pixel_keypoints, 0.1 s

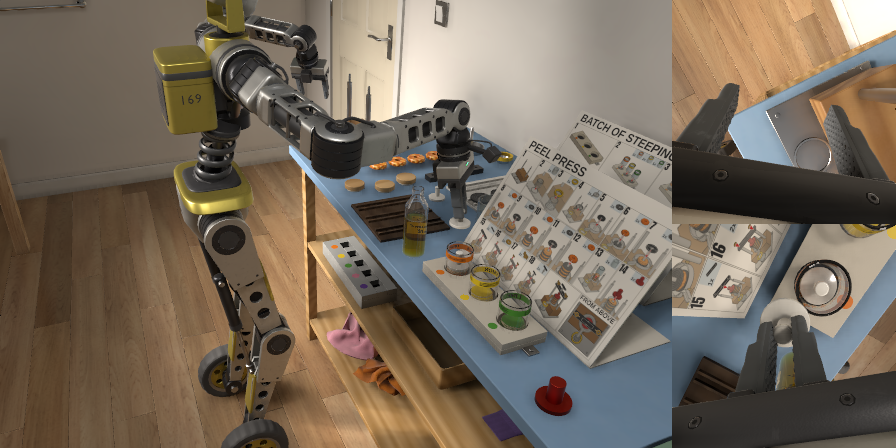R 265 -29 1217, 18 90 40, -44 44 -78, 14. L -71 -427 1860, 12 60 79, 96 14 -25, 72. Base. Camera 716, 0 -87 -49

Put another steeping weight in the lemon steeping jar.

R627418467633494467630503470 B500500500
